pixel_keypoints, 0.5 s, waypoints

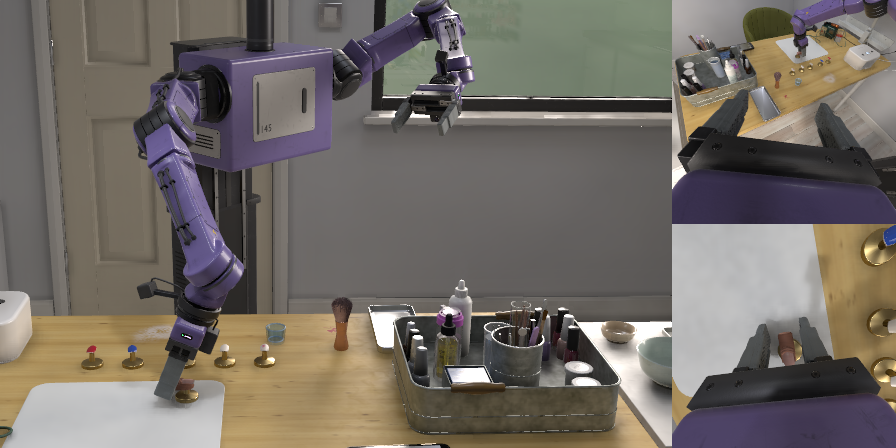R -273 258 1515, -39 90 22, -1 -24 97, 42. L 172 -203 1938, -44 64 -63, -86 -10 50, 94. Camera 1483, 2 -95 -30

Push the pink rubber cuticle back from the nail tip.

R311625494324740499331715498 L603305500
